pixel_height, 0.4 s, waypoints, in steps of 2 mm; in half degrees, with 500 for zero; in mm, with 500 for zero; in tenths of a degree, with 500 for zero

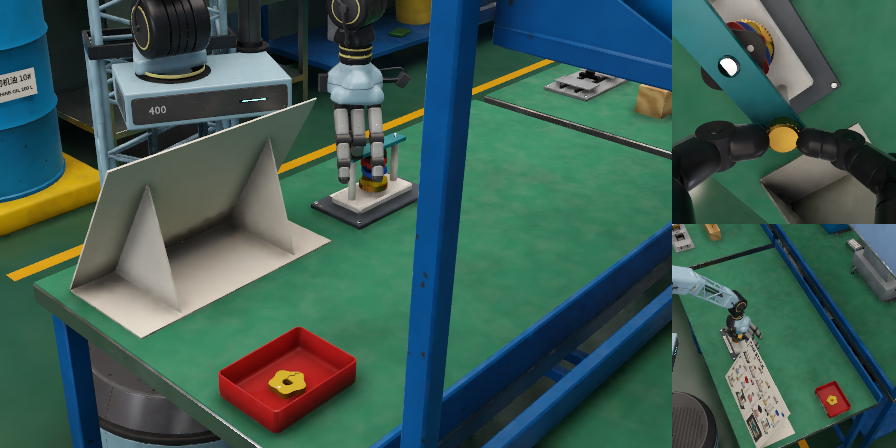R 43 665 1526, 0 100 -2, 14 -2 -99, 19, tips 0 -23 157, 30 98 175, 0 19 160, -30 100 175. Base. Camera 1640, 1 47 88, 100 -2 0

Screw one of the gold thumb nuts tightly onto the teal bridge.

R351150488499570501485t500507497i500496502m500487494r500498501 B500500500
